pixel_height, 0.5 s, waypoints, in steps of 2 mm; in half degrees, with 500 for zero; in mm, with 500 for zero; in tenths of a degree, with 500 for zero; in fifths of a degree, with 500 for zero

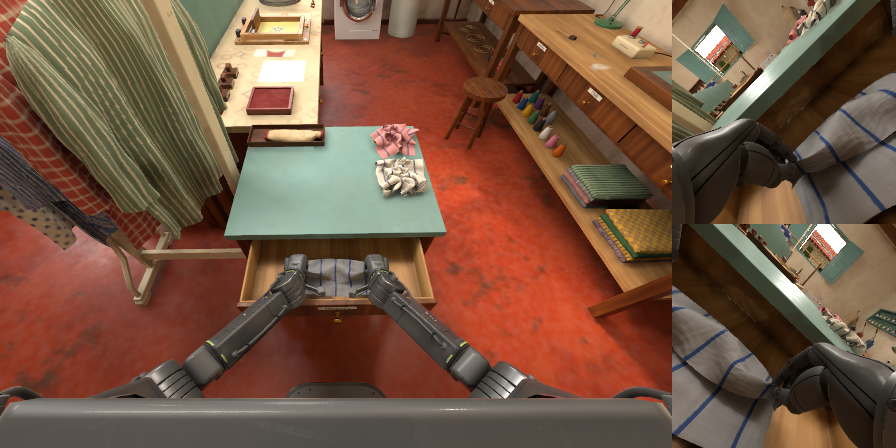R 105 761 361, 0 98 19, -1 -19 98, 0, tips 15 36 103, 21 46 105, 5 44 104, -8 36 47, -18 35 43. L -103 760 360, 0 98 19, 1 19 -98, 0, tips 16 -36 104, 21 -46 106, 6 -41 103, -8 -37 47, -18 -35 43. Base. Head 0 54. Camera 1490, 0 81 58, 100 0 0

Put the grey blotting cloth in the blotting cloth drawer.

R368278355487500500500t501516493i497490496m499493496r499500500l500500500 L302277356487500499500t500481491i496512494m499506497r500500500l500500500 B500500500 E501500
